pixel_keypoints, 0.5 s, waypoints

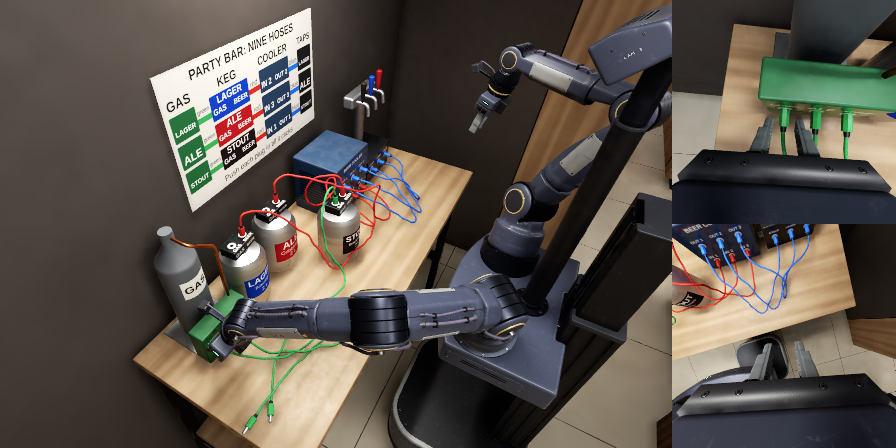R 423 -294 1196, -19 59 78, 67 -50 55, 31. L -283 304 1000, -43 47 77, 50 -59 64, 31. Base. Camera 1759, 1 -73 -68

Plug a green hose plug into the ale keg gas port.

R659302500635358498644347502 L414649419401668415394698408 B500500500
